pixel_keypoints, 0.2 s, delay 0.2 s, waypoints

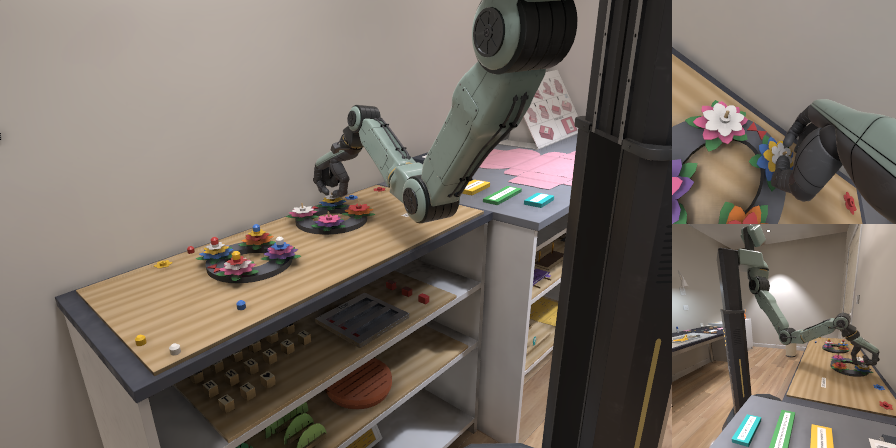R -11 -81 1463, 6 93 37, -68 -23 69, 8, tips 22 37 129, 24 76 131, 8 52 89, -13 48 79. Base. Camera 514, -6 -93 -37

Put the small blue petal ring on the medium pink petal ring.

R496386506501448503494445508t500500500i500500500m500500501r500500500 B500500501
